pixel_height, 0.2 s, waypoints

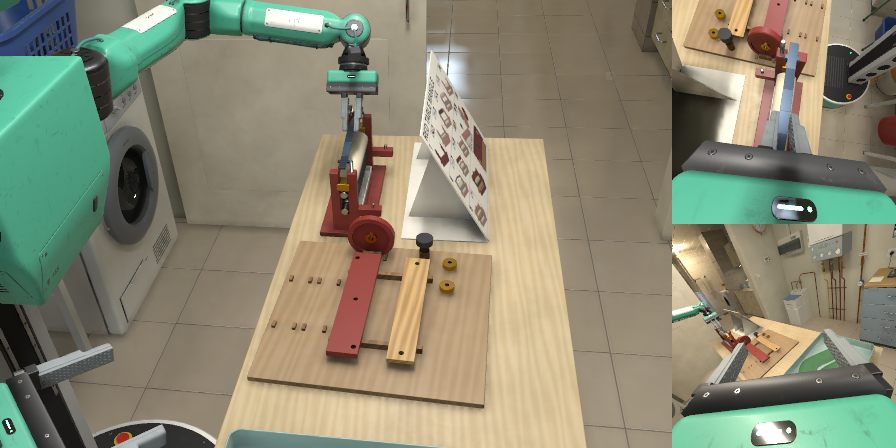R -243 538 460, 78 16 60, 59 11 -80, 110. L -18 779 1413, -9 82 -56, -99 0 17, 15. Base. Camera 984, -4 60 80, 100 7 0

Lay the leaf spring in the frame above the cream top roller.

R124396446500500500500 L350132187500500500485 B500499500
